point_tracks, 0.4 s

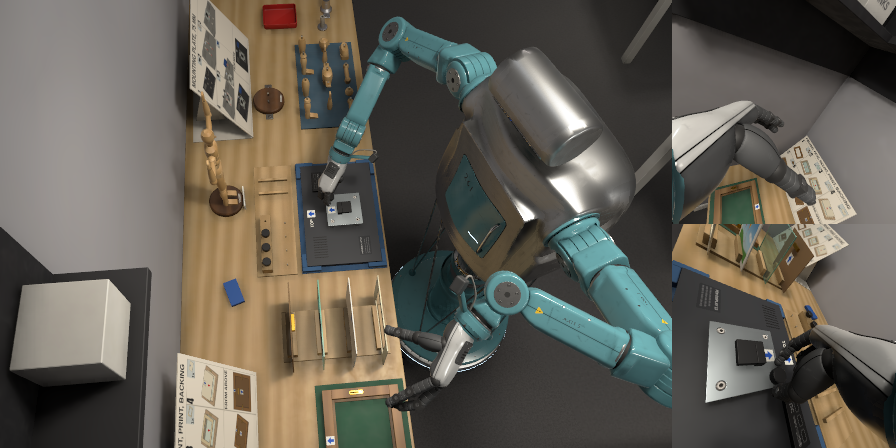R -17 -83 1755, -3 45 89, -60 71 -38, 14, tips 7 26 124, 24 67 125, 6 45 69. L 94 236 982, -88 17 44, -1 -94 34, 96, tips 15 12 123, 21 -106 124, 4 -106 125. Base. Camera 1591, 3 -44 -90
0: (330.4, 174.0, 1.648)
1: (332.8, 191.1, 1.762)
2: (325.9, 199.1, 1.749)
3: (0.007, 0.026, 0.124)
4: (0.024, 0.067, 0.125)
5: (0.006, 0.045, 0.069)
10: (461.9, 360.0, 0.929)
11: (390.1, 330.0, 1.002)
12: (393.1, 401.2, 0.962)
13: (0.015, 0.012, 0.123)
14: (0.021, -0.106, 0.124)
15: (0.004, -0.106, 0.125)
base: (0.000, 0.000, 0.000)

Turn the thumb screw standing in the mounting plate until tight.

0: (330.4, 173.9, 1.648)
1: (331.3, 192.7, 1.759)
2: (327.3, 197.4, 1.751)
3: (0.009, 0.045, 0.123)
4: (0.024, 0.048, 0.122)
